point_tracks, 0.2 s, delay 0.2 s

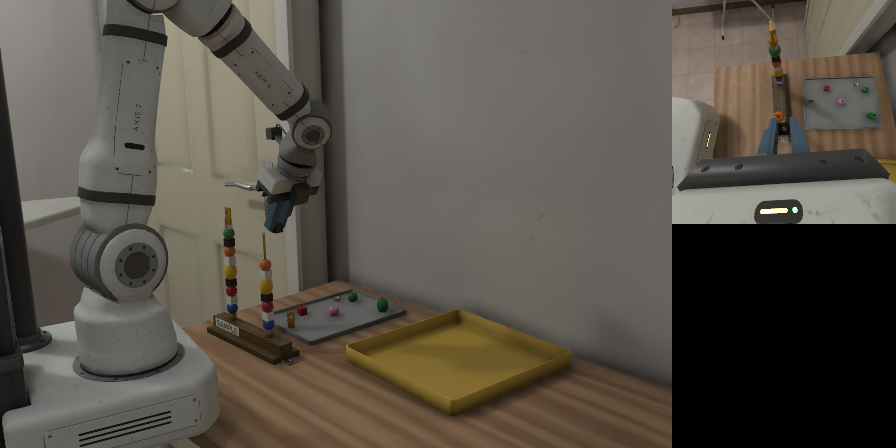R -114 -4 1444, -31 76 58, 75 -18 64, 16. Base. Camera 614, -3 -97 -24
0: (292.3, 170.4, 1.375)
1: (267.2, 222.8, 1.433)
2: (282.4, 219.3, 1.456)
base: (0.000, 0.000, 0.000)

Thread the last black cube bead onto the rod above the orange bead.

0: (285.3, 168.6, 1.369)
1: (261.1, 221.0, 1.428)
2: (275.3, 218.0, 1.449)
